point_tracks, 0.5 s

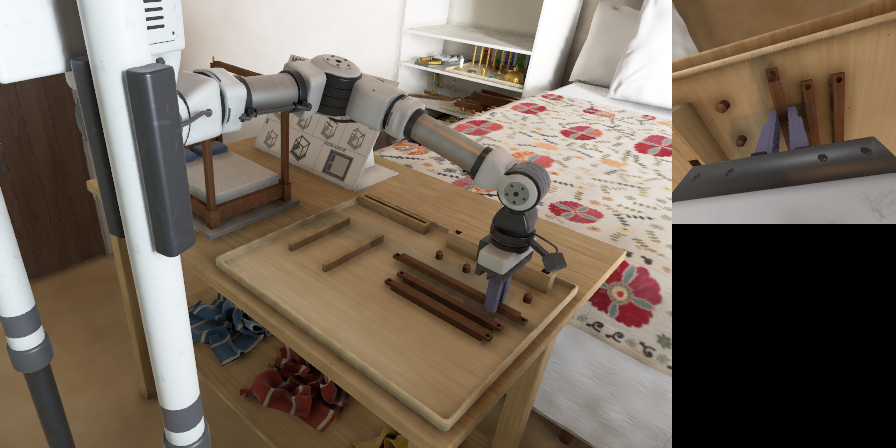R 279 136 883, -4 87 49, -70 33 -64, 13. Base. Camera 571, 5 -87 -49
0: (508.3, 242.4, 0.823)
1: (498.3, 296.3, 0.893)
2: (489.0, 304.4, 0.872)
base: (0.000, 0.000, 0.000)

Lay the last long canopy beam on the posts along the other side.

0: (454.3, 186.0, 0.824)
1: (447.4, 245.0, 0.891)
2: (439.1, 250.4, 0.875)
